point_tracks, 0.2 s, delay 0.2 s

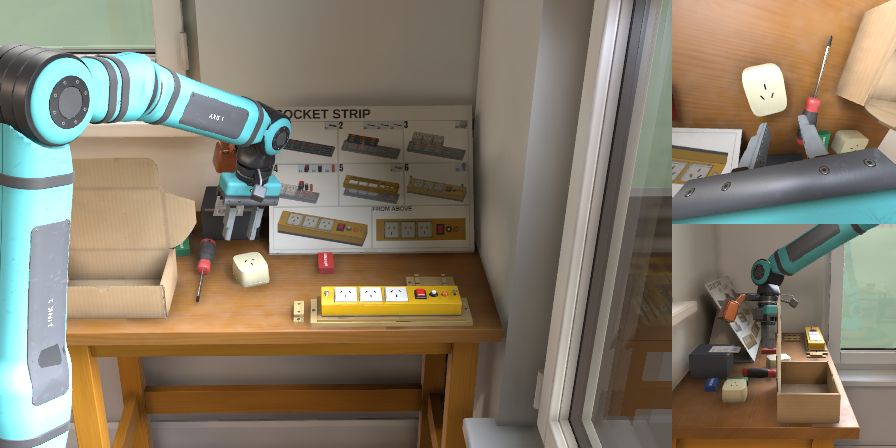R -188 17 1756, -24 86 45, -88 0 -48, 40. Base. Camera 918, 0 -88 -47
0: (250.7, 177.3, 1.702)
1: (252.5, 231.5, 1.770)
2: (224.0, 231.8, 1.741)
base: (0.000, 0.000, 0.000)

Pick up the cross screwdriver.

0: (224.6, 181.7, 1.741)
1: (226.2, 235.1, 1.807)
2: (196.7, 229.1, 1.795)
